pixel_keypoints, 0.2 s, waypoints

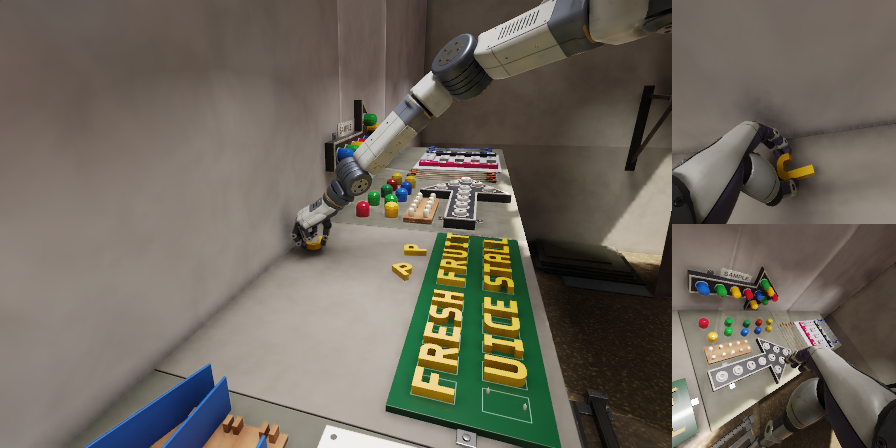R 486 -408 931, 3 94 34, -25 -33 91, 96, tips 15 -12 123, 21 106 124, 4 106 125, -13 107 122, -28 104 102. L -60 46 1006, 2 83 56, 100 -4 2, 35, tips 15 -22 124, 24 -71 125, 6 -72 125, -10 -41 57, -21 -40 52. Base. Camera 413, -3 -94 -34

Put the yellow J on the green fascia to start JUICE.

R702170500 L474463498484521498469522498t501490498i499505499m500505499r500499499l500499499 B500500500
